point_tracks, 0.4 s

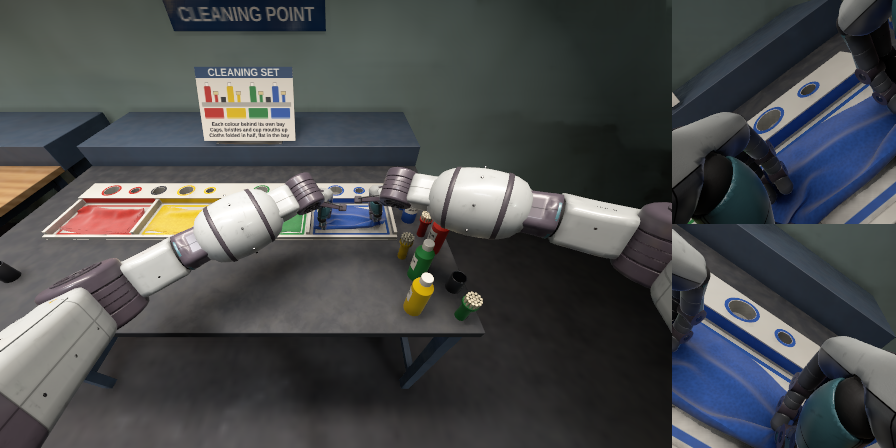R 135 -22 831, 0 68 74, 0 -74 68, 0, tips 20 56 150, 30 67 153, 6 64 152. L -39 -16 846, 2 65 76, -14 75 -64, 32, tips 22 -32 153, 30 -84 154, 5 -84 155. Base. Head 0 46. Camera 634, 0 -70 -72
0: (378.5, 189.6, 0.743)
1: (374.3, 218.7, 0.825)
2: (373.7, 214.6, 0.838)
3: (0.020, 0.056, 0.150)
4: (0.030, 0.067, 0.153)
5: (0.006, 0.064, 0.152)
10: (321.8, 193.0, 0.755)
11: (322.5, 224.0, 0.829)
12: (325.0, 213.1, 0.863)
13: (0.022, -0.032, 0.153)
14: (0.030, -0.084, 0.154)
15: (0.005, -0.084, 0.155)
base: (0.000, 0.000, 0.000)
head: (-0.001, 0.799)

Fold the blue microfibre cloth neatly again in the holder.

0: (378.4, 189.7, 0.743)
1: (374.3, 218.8, 0.825)
2: (373.7, 214.6, 0.838)
3: (0.024, 0.066, 0.145)
4: (0.029, 0.056, 0.149)
5: (0.006, 0.063, 0.152)
10: (322.6, 194.1, 0.766)
11: (322.6, 226.1, 0.834)
12: (325.4, 214.3, 0.873)
13: (0.021, -0.029, 0.153)
14: (0.030, -0.087, 0.154)
15: (0.005, -0.087, 0.155)
head: (0.001, 0.799)
